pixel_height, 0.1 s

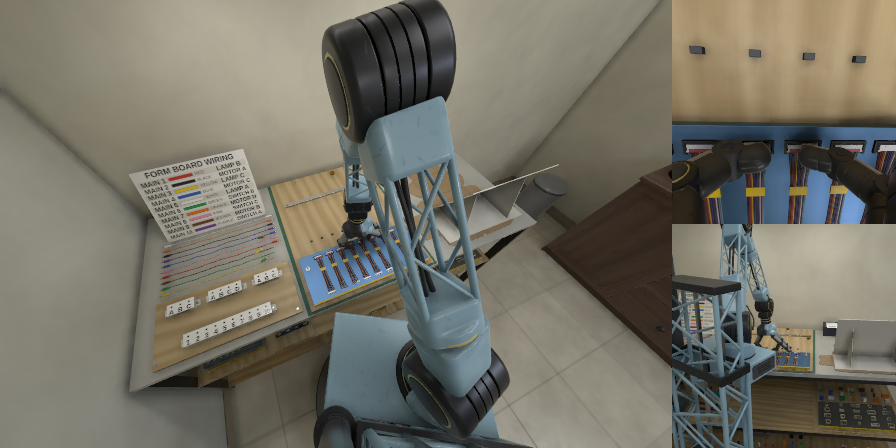R 88 800 491, 7 100 4, 92 -8 37, 24, tips 0 -24 156, 30 119 162, 0 24 160, -30 125 157. Base. Head 7 54. Camera 828, 0 81 59, 100 0 0

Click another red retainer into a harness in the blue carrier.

R357241031500500498507t500493508i500506494m500500500r500500500 B500500500
